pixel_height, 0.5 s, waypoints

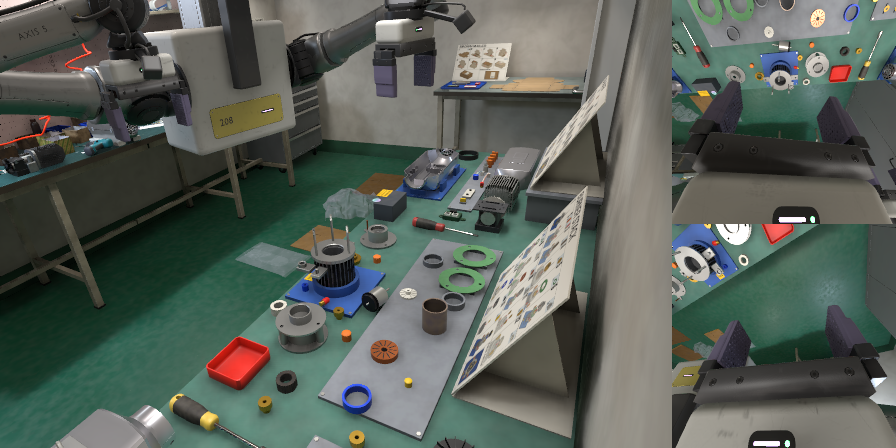R -310 148 699, 0 100 0, -71 0 -70, 94. L 111 132 780, 0 100 0, -71 0 -70, 94. Base. Camera 637, -4 45 89, 100 8 0

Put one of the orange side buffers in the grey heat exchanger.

R153124488 L397122425500520500460
